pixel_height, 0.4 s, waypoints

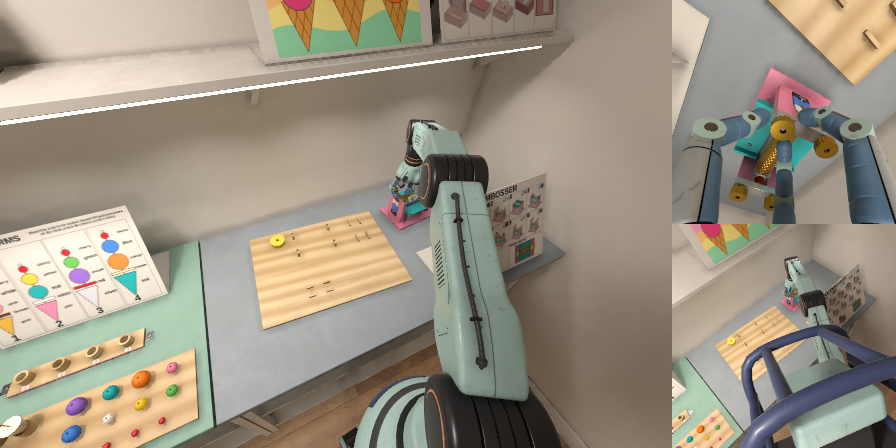R 256 613 724, 0 100 0, -47 0 88, 34, tips 0 -25 147, 22 13 146, -21 13 146. Base. Camera 754, 0 72 69, 100 0 0

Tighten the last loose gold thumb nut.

R404196140500460500501t500500500i500500500m500500500 B500500500
